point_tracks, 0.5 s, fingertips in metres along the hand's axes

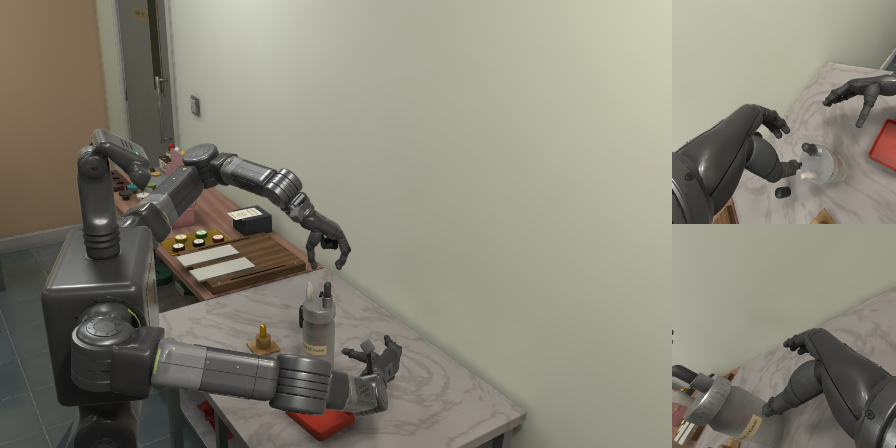R 77 294 1577, -43 -19 88, 90 -15 40, 96, tips 15 -10 123, 21 102 125, 4 104 126, -12 104 122, -28 103 103. L -23 97 1606, -3 92 39, -98 5 -18, 44, tips 15 -17 124, 24 -76 125, 6 -77 125, -10 -40 66, -21 -39 59. Base. Camera 1021, 2 -92 -39
0: (392.1, 364.4, 1.471)
1: (345.3, 350.9, 1.554)
2: (388.0, 339.8, 1.600)
3 thumb: (0.015, -0.010, 0.123)
4 index: (0.021, 0.102, 0.125)
5 middle: (0.004, 0.104, 0.126)
6 ring: (-0.012, 0.104, 0.122)
7 little: (-0.028, 0.103, 0.103)
10: (326.7, 217.3, 1.559)
11: (312.7, 263.3, 1.600)
12: (338.5, 261.7, 1.612)
13 thumb: (0.015, -0.017, 0.124)
14 index: (0.024, -0.076, 0.125)
15 middle: (0.006, -0.077, 0.125)
16 ring: (-0.010, -0.040, 0.066)
17 little: (-0.021, -0.039, 0.059)
base: (0.000, 0.000, 0.000)

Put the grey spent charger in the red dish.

0: (402.8, 363.0, 1.472)
1: (353.4, 350.9, 1.548)
2: (394.4, 338.7, 1.601)
3 thumb: (0.015, -0.011, 0.124)
4 index: (0.021, 0.104, 0.125)
5 middle: (0.004, 0.105, 0.126)
6 ring: (-0.012, 0.105, 0.122)
10: (328.5, 224.6, 1.550)
11: (314.4, 270.8, 1.591)
12: (340.6, 269.4, 1.601)
13 thumb: (0.014, -0.017, 0.124)
16 ring: (-0.010, -0.040, 0.065)
